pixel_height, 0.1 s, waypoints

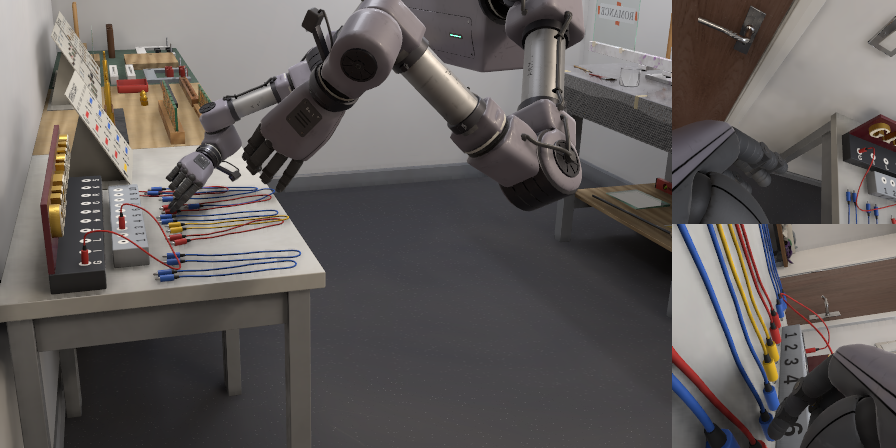R -378 626 1879, -67 69 -29, 15 -25 -96, 10, tips 15 29 124, 22 64 126, 5 44 74, -11 40 66, -27 38 59. L -70 280 1151, -9 46 88, 75 -55 36, 96, tips 15 12 123, 26 -105 124, 5 -106 125, -16 -106 122, -40 -102 103. Base. Camera 648, 0 34 94, 100 0 0

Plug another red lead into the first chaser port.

R172209011500502500501t501500500i500501501m500500499r500500499l500500499 L284133369499500500500m500500500 B500500500
